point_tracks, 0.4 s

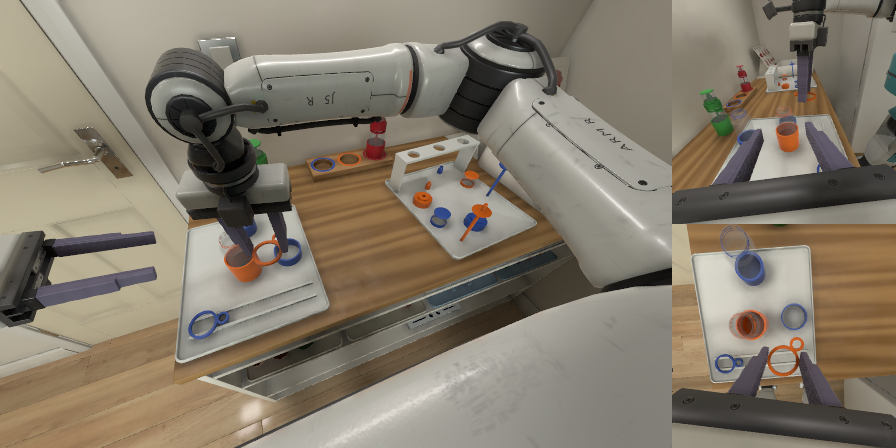R -127 40 409, -1 59 81, 99 -10 8, 52. L -321 53 379, 83 -13 54, 48 66 -58, 72. Base. Head -20 49. Camera 1341, 0 -66 -75
0: (244.1, 201.2, 0.311)
1: (245.1, 247.0, 0.406)
2: (285.4, 242.9, 0.411)
10: (35.5, 272.1, 0.315)
11: (145.1, 276.0, 0.353)
12: (145.8, 235.7, 0.406)
base: (0.000, 0.000, 0.000)
head: (-0.351, 0.849)

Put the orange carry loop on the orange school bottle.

0: (196.3, 170.5, 0.310)
1: (219.1, 215.5, 0.417)
2: (247.1, 228.7, 0.396)
10: (35.5, 272.1, 0.315)
11: (145.1, 276.0, 0.353)
12: (145.7, 235.7, 0.406)
